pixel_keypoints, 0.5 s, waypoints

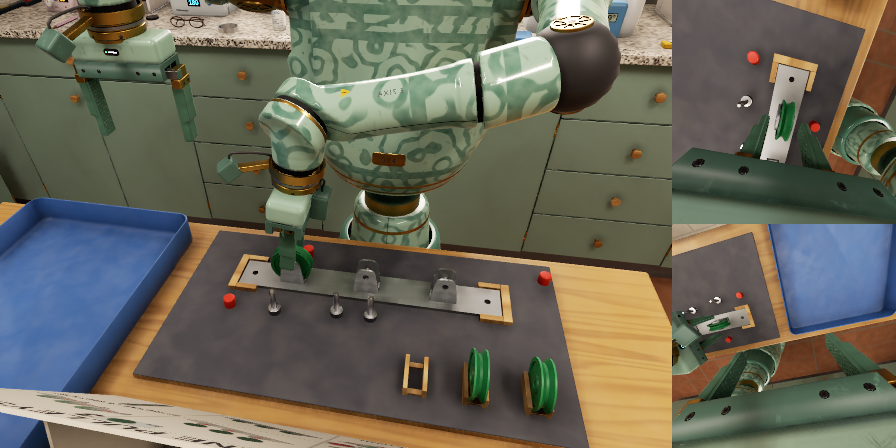R -249 -128 625, 2 78 62, -98 -10 16, 110. L -62 36 677, -10 75 65, 20 -63 75, 40. Base. Camera 522, -2 -78 -62

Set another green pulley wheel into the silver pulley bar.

R284215500 L462418480462503482452545481 B500500500
